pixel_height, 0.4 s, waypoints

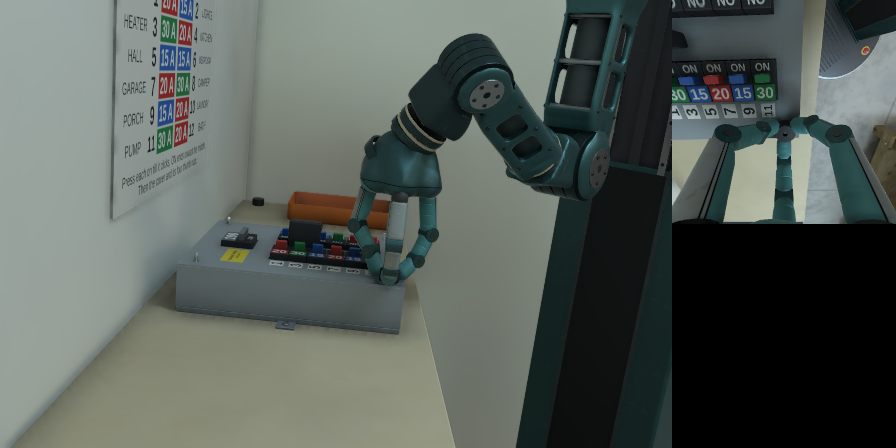R 85 223 755, -1 100 0, 83 1 -56, 16, tips 0 -15 151, 15 9 152, -14 8 152. Base. Camera 300, 2 23 97, 100 -10 0

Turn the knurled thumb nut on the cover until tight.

R389266078500500499489t500499500i500500501m500500501 B500500500
